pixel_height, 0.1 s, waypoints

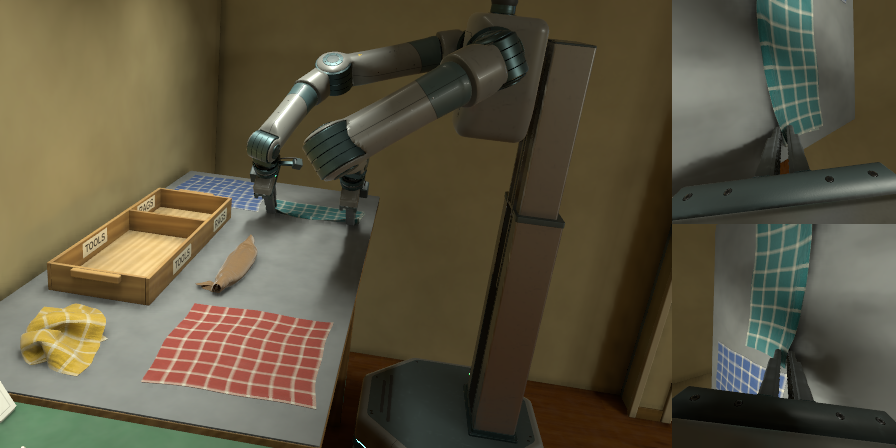R -128 582 1725, 8 81 58, -11 59 -80, 11. L 102 582 1693, 8 81 58, 11 -59 80, 11. Base. Camera 604, 3 34 94, 99 -10 0

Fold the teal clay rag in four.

R271205024500500500500 L350216024500500500504 B500501500
